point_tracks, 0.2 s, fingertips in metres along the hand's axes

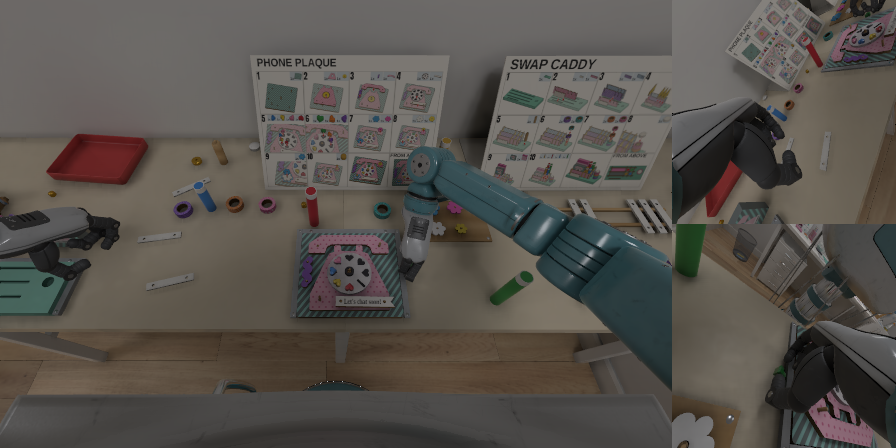R 159 86 661, 0 54 84, -28 81 -52, 14, tips 18 27 107, 17 67 108, 7 44 74. L -384 54 489, -1 54 84, -50 73 -47, 12, tips 17 -27 106, 18 -66 108, 6 -43 74. Base. Head 0 57. Camera 1387, 0 -54 -84
0: (421.0, 234.3, 0.560)
1: (408.9, 255.7, 0.670)
2: (406.5, 269.1, 0.652)
3 thumb: (0.018, 0.027, 0.107)
4 index: (0.017, 0.067, 0.108)
5 middle: (0.007, 0.044, 0.074)
10: (37.1, 214.2, 0.388)
11: (89.3, 264.0, 0.482)
12: (106.7, 248.4, 0.497)
13 thumb: (0.017, -0.027, 0.106)
14 index: (0.018, -0.066, 0.108)
15 middle: (0.006, -0.043, 0.074)
base: (0.000, 0.000, 0.000)
head: (0.000, 0.999)

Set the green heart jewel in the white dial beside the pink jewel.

0: (420.6, 235.5, 0.564)
1: (408.5, 256.4, 0.673)
2: (406.1, 269.9, 0.656)
4 index: (0.018, 0.067, 0.108)
